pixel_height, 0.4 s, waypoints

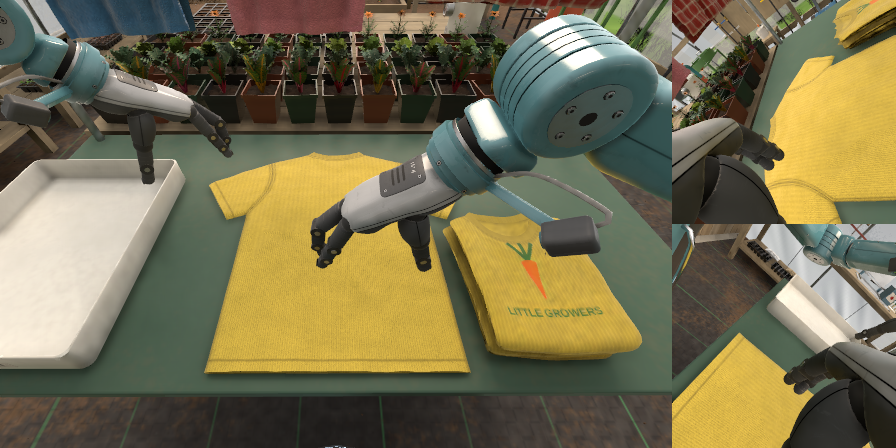R 43 282 182, 0 100 0, -100 0 8, 96, tips 15 -12 123, 21 106 124, 4 106 125. L -224 272 351, 0 100 0, -81 0 -58, 96, tips 15 12 123, 21 -106 124, 4 -106 125. Base. Head 0 50. Camera 435, 0 77 64, 100 0 0

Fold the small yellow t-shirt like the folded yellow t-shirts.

R344271140500498500484t500512501i500487501m500487500 L194162147500501500485t500490501i500513501m500513500 B500500500 E500500
